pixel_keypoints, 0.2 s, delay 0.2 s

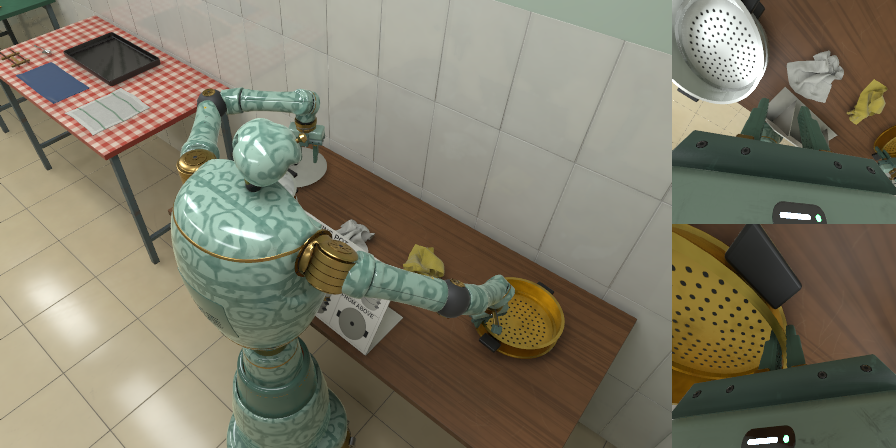R 456 313 1652, -3 59 81, -97 20 -17, 8. L -94 -220 1721, 0 70 71, 98 15 -15, 41. Base. Camera 1462, -1 -69 -72

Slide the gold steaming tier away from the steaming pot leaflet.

R651619500650643502633649499 L469355500 B500500500
